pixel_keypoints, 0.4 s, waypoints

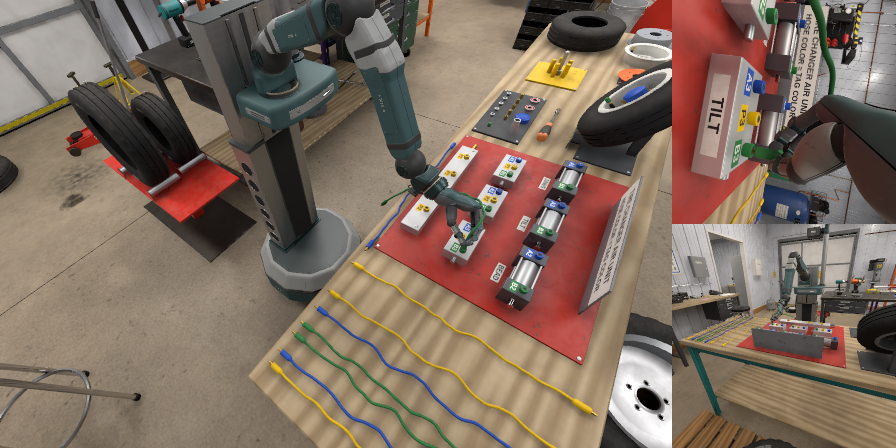R 326 40 748, 13 99 -2, 98 -13 -14, 0, tips 13 36 124, 24 55 126, 6 46 124. Base. Camera 1570, -8 -62 -78

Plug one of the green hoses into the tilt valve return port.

R621458518623529519632528519t506528488i497485494m499489493 B500500501
